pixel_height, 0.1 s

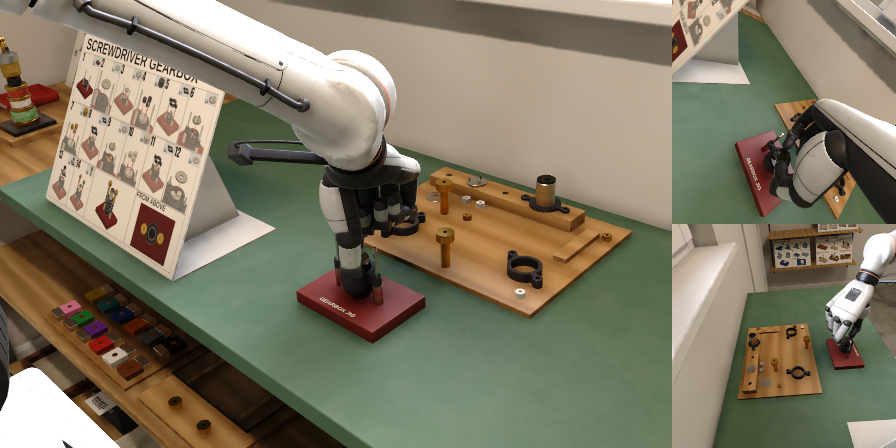R -15 497 797, 0 100 1, 15 0 99, 12, tips 24 42 155, 25 88 157, 9 62 95, -14 59 85, -30 57 77. Base. Camera 566, -4 49 87, 100 8 0

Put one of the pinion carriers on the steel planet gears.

R357263062500500500488t500503499i500497499m500500500r500500500l501500500 B500500500
